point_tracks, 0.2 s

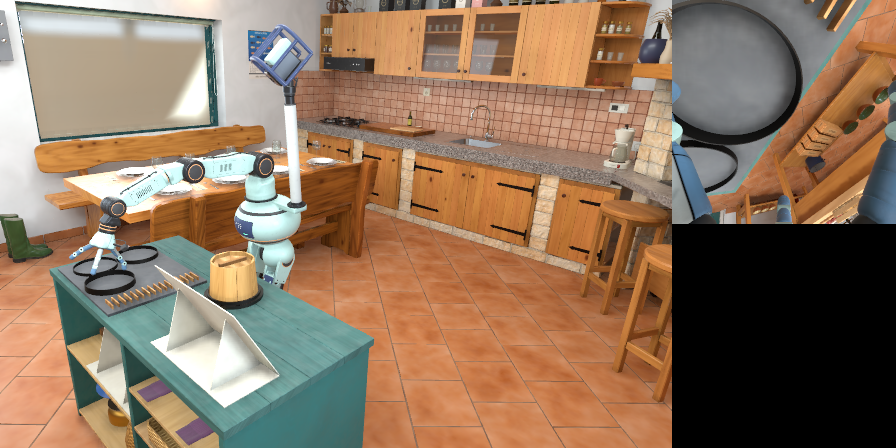R -924 175 1802, -28 96 3, -60 -15 -79, 142, tips 0 -109 128, 95 55 129, -96 55 129. Base. Camera 897, 3 -94 -34
0: (103.4, 238.6, 1.798)
1: (115.4, 269.9, 1.866)
2: (73.2, 266.8, 1.738)
3: (0.000, -0.109, 0.128)
4: (0.095, 0.055, 0.129)
5: (-0.096, 0.055, 0.129)
base: (0.000, 0.000, 0.000)

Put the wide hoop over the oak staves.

0: (104.0, 240.0, 1.801)
1: (116.0, 271.2, 1.869)
2: (73.9, 268.2, 1.741)
3: (0.000, -0.108, 0.128)
4: (0.096, 0.056, 0.128)
